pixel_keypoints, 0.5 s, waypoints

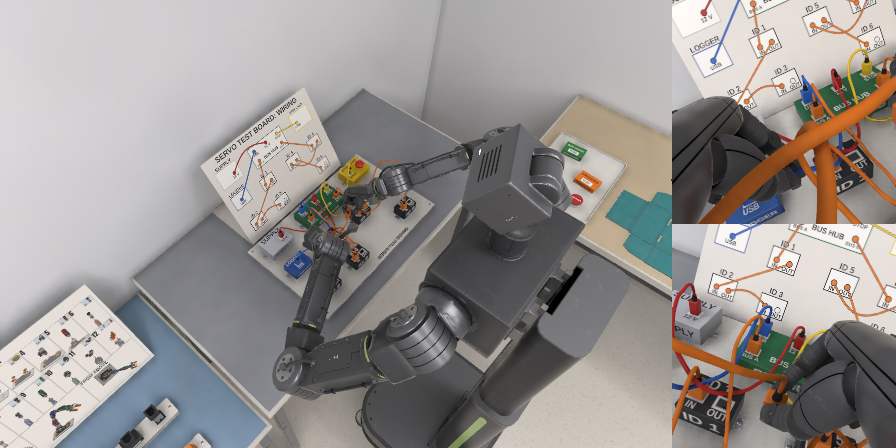R 35 -34 1422, -30 75 59, -72 -58 38, 2, tips 13 28 105, 13 48 106, 6 37 53, -9 36 47, -18 35 42. L -30 48 1350, 26 27 93, 75 54 -37, 0, tips 12 -37 104, 20 -40 105, 6 -38 53, -9 -36 47, -18 -35 43. Base. Camera 2067, -2 -55 -84

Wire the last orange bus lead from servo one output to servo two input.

R518449513507498514503495511t501515495i503485494m500500501r500500500l500500500 Lt502488496i497510495m500500500r500500500l500500500 B500500500
